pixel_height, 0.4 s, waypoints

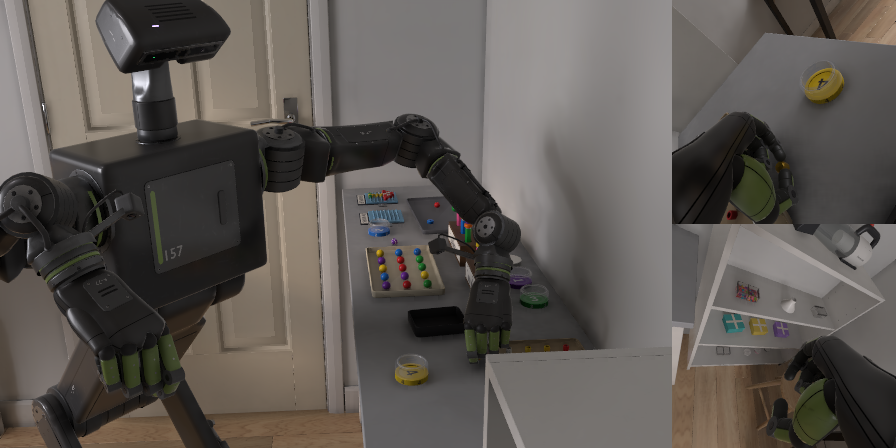R -217 421 674, 1 100 0, 82 0 -57, 13, tips 17 27 106, 18 67 107, 7 44 74, -10 40 66, -21 39 60. L 216 655 1124, 0 100 0, 31 0 95, 2, tips 17 -34 106, 18 -59 108, 7 -44 69, -10 -41 61, -21 -40 55. Base. Camera 660, -1 34 94, 100 4 0

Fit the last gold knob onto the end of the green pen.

R142394239500500500501t500499500i500500500m500500500r500501500l500500500 L477325065500489500499t500499499i500501499m500500500r500500500l500500500 B500500500
